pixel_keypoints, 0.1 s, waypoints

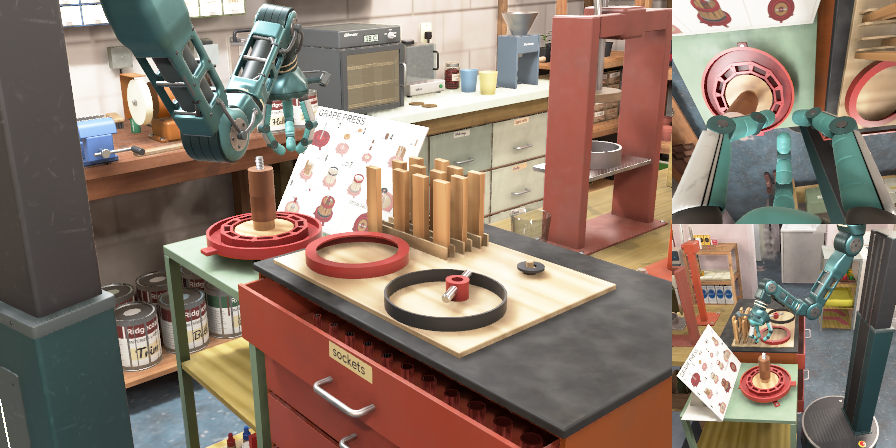R -89 -152 1476, 8 96 26, 2 26 -96, 25, tips 0 -21 151, 18 10 151, -18 10 151. Base. Camera 481, -4 -95 -32

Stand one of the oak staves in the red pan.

R459288490466380485465384490t500504499i494497497m505497497 B500500500
